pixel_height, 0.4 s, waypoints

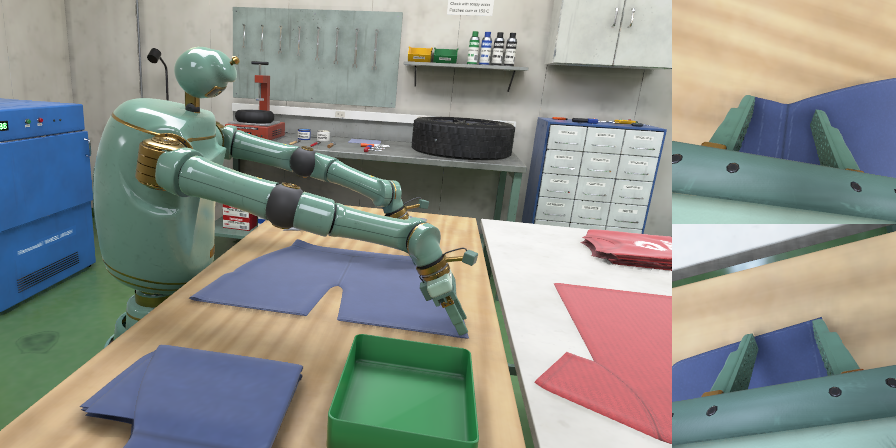R 299 507 1033, 51 85 -11, -20 -1 -98, 59. L 264 507 1449, 49 87 -9, -18 0 -98, 60. Base. Camera 525, 1 28 96, 100 -5 0

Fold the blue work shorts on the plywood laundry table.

R460322016499502500494 L416256016500500501493 B500499500
